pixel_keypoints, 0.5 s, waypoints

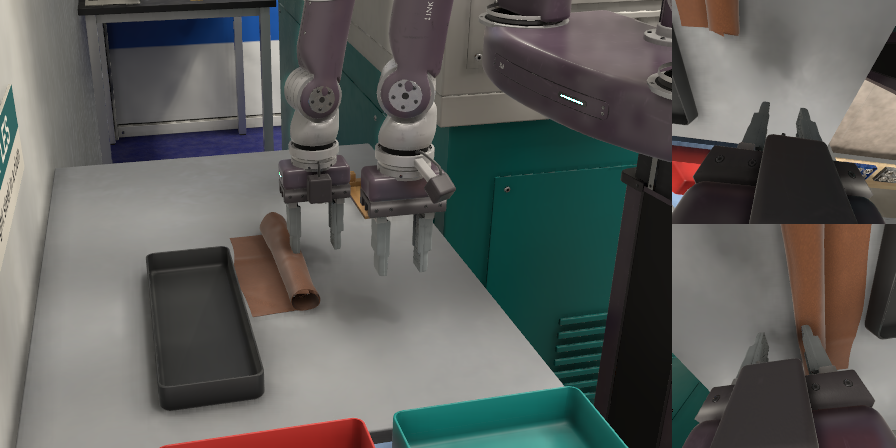R -30 24 1292, 1 91 42, -98 10 -20, 50. L 81 46 1100, 0 91 42, 98 -9 20, 40. Base. Camera 608, 0 -91 -42

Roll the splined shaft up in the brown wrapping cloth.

R443422495471531496421539495 L565421500586550500540558500 B500500500
